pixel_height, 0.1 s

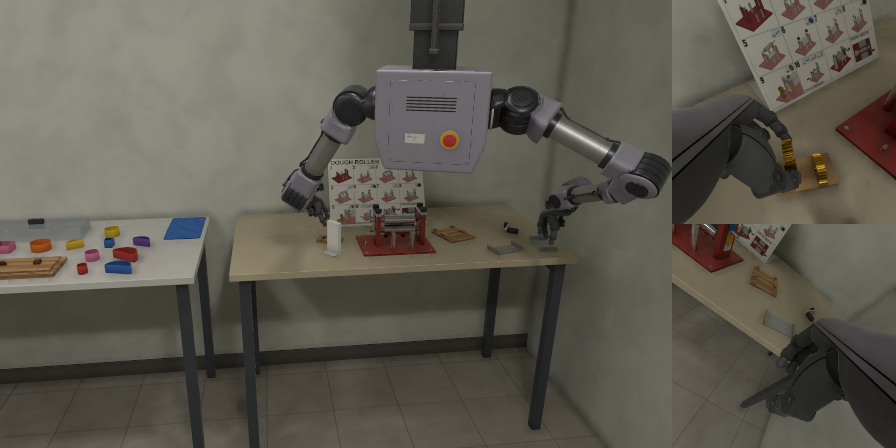R 703 665 1710, 0 100 0, -12 0 99, 36, tips 15 21 125, 23 72 126, 5 72 125, -11 40 66, -27 38 59. L -43 734 2068, 40 91 -9, -12 -5 -99, 21, tips 14 -22 124, 23 -70 125, 5 -45 63, -12 -43 56, -28 -40 51. Base. Camera 822, 0 34 94, 100 0 0

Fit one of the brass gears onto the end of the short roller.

R547237157500500500501t500500500i500500500m500500500r500500500l500500500 L336219101500486499484t503483497i499516496m500500500r500500500l500500500 B500500500
